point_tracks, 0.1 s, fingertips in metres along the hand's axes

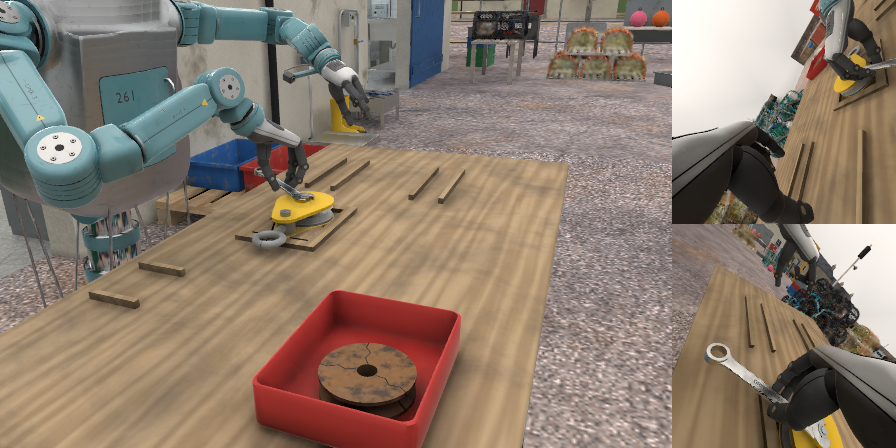R -102 -80 1106, 5 90 42, 89 -23 39, 13, tips 15 32 124, 24 59 125, 6 61 125. L 49 -235 1267, 41 89 19, -40 -1 92, 49, tips 16 -3 124, 15 -90 125, 6 -43 74. Base. Camera 1243, -2 -93 -37
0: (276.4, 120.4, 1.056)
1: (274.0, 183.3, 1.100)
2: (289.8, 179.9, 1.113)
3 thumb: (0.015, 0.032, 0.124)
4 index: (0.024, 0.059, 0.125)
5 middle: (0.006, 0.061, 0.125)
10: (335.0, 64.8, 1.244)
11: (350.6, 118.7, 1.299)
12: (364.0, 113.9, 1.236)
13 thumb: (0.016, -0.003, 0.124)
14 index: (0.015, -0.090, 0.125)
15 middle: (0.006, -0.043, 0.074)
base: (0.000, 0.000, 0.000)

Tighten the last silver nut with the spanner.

0: (283.6, 119.5, 1.062)
1: (284.3, 181.1, 1.110)
2: (294.4, 179.6, 1.115)
3 thumb: (0.017, 0.048, 0.119)
4 index: (0.023, 0.052, 0.123)
5 middle: (0.006, 0.053, 0.122)
10: (335.0, 64.8, 1.245)
11: (350.5, 118.7, 1.299)
12: (364.0, 113.8, 1.236)
14 index: (0.015, -0.091, 0.125)
